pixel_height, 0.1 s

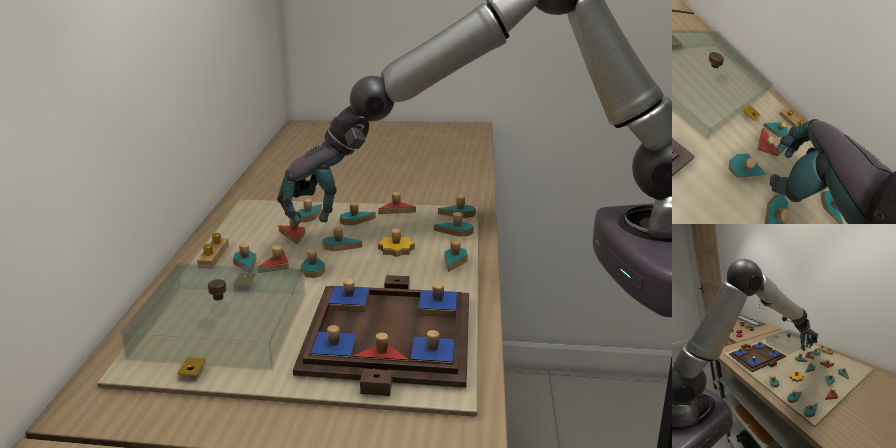R -68 521 1242, -1 100 0, -100 -1 4, 33, tips 15 23 125, 24 70 126, 6 71 125, -10 40 66, -21 39 59. Base. Camera 626, -2 40 92, 100 4 0

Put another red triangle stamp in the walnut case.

R297202101500500500500t500500499i500500500m500500500r500500499l500500499 B500500500
